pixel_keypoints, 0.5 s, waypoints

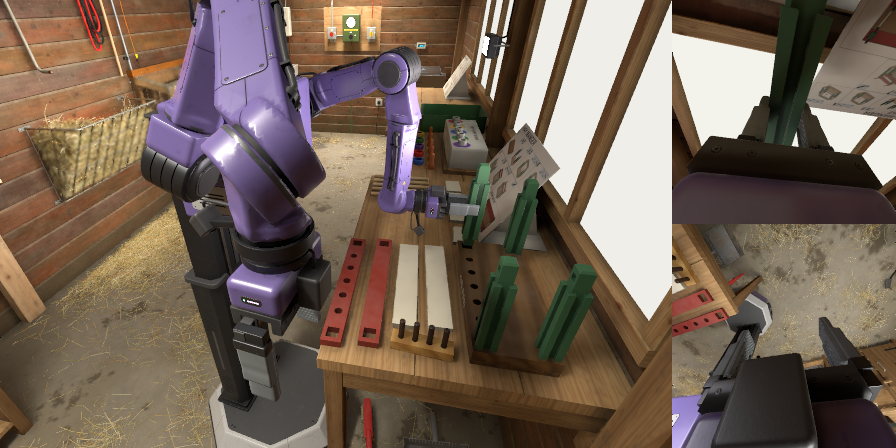R -50 130 380, 2 85 53, -34 50 -80, 94. L 368 -50 949, 98 9 -18, 20 -53 83, 39. Base. Camera 638, -2 -85 -53

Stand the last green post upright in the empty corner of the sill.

R441544501 L588475511632473507634487516 B500500500
